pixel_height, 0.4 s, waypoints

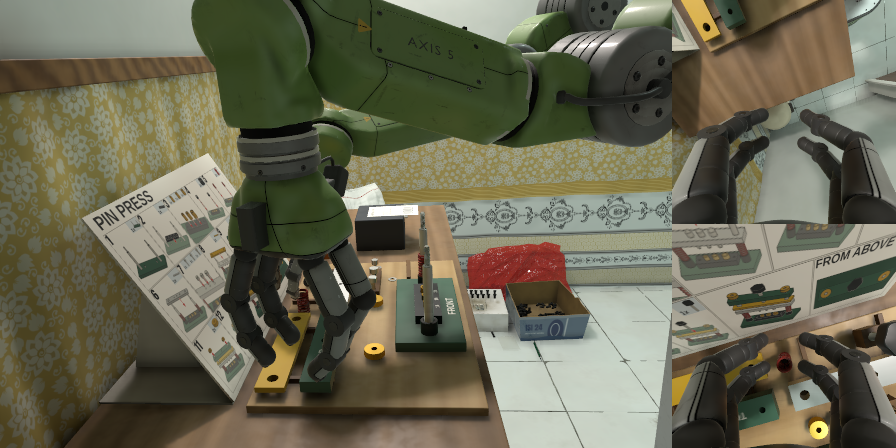R -103 351 793, -32 94 13, 38 0 93, 33, tips 18 -24 147, 18 24 147, -18 24 147, -18 -25 146. L -47 225 374, 0 100 0, 87 0 -50, 34, tips 18 25 146, 18 -25 147, -18 -25 146, -18 25 146. Base. Camera 420, -3 31 95, 100 9 0

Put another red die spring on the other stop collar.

R293286058500500500500t500500500i500500500m500500500r500501500 L302344196500500500501t500501500i500500500m500500500r500500500 B500500500
